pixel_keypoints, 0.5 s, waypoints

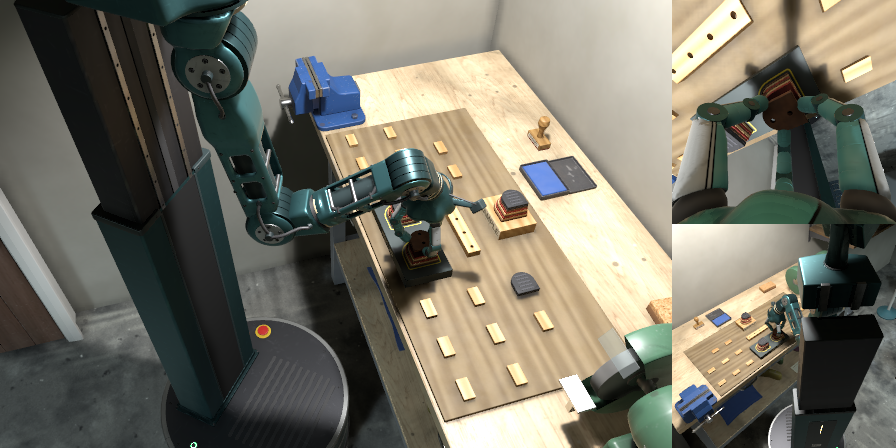R 172 30 1217, 1 66 75, -71 53 -46, 41, tips 0 -30 152, 23 13 151, -26 15 152. Base. Camera 1870, -1 -66 -75

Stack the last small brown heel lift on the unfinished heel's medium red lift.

R592464503593516501578536506t500513495i485491492m517489492 B500500500
